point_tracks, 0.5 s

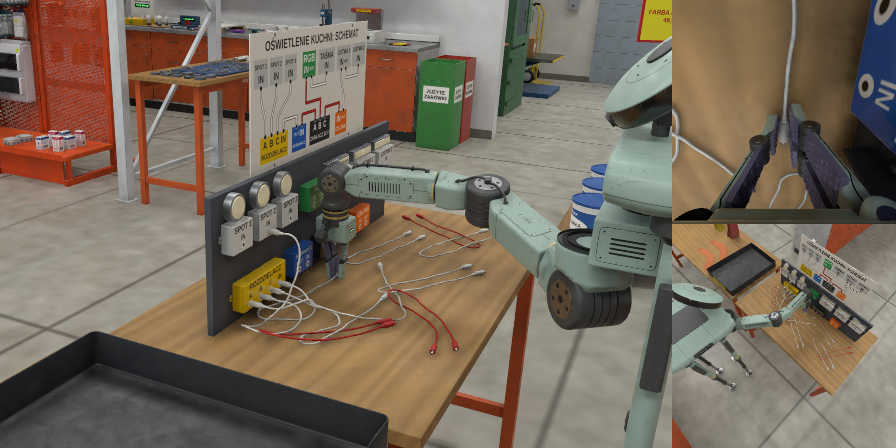R 3 116 1849, 2 90 43, -87 -19 46, 11. Base. Camera 729, 3 -95 -32
0: (335.2, 226.0, 1.798)
1: (341.8, 270.9, 1.842)
2: (330.9, 268.1, 1.857)
base: (0.000, 0.000, 0.000)

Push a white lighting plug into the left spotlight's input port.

0: (338.1, 219.9, 1.790)
1: (342.7, 264.6, 1.837)
2: (335.7, 262.9, 1.846)
